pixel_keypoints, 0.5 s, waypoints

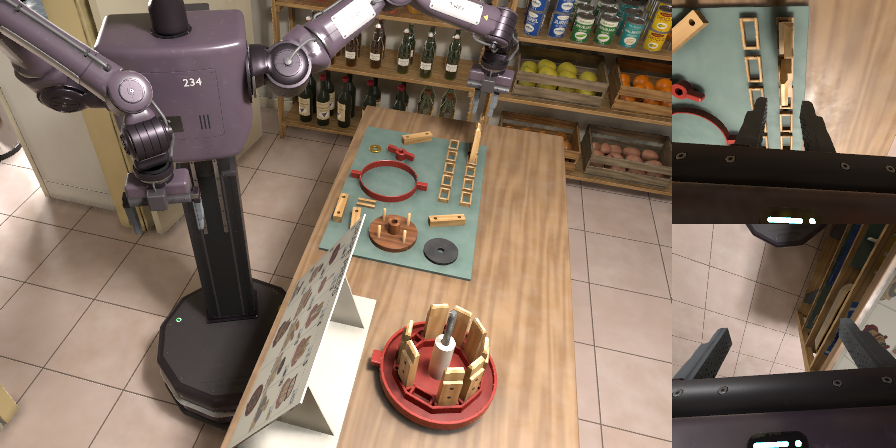R -330 1 1081, -2 72 70, 99 -9 12, 110. L 406 -315 1509, -2 72 69, 93 27 -24, 33. Base. Camera 1856, 2 -72 -70

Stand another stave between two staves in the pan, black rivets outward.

R321429500 L655266537655325536636321534 B500500500
